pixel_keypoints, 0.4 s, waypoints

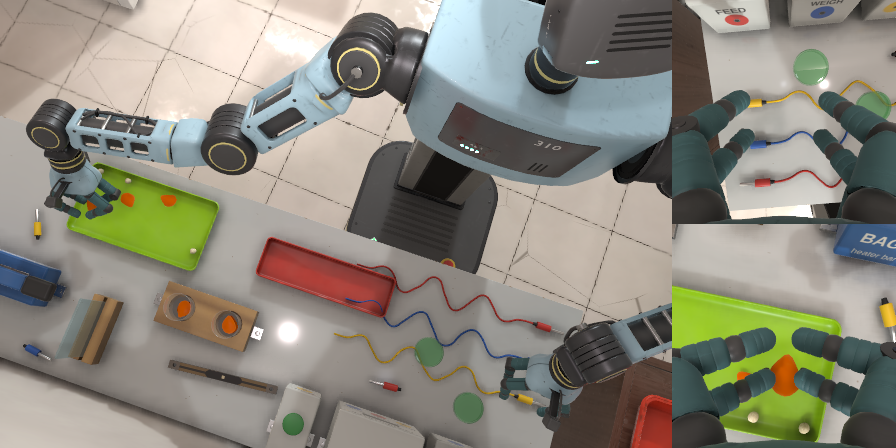R -491 -21 1083, -7 66 75, -99 -11 1, 10, tips 19 -13 108, 19 13 108, -19 15 109, -19 -14 109. L 333 297 954, -17 52 84, -91 -40 7, 53, tips 18 35 131, 19 -34 131, -19 -34 131, -19 35 131. Base. Camera 1136, 1 -20 -98

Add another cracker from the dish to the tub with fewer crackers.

R269496437302557443286561441t500500500i500501500m500497498r500502499 L723721500667736500709765500t500500500i500499500m500500500r500501500 B500500500
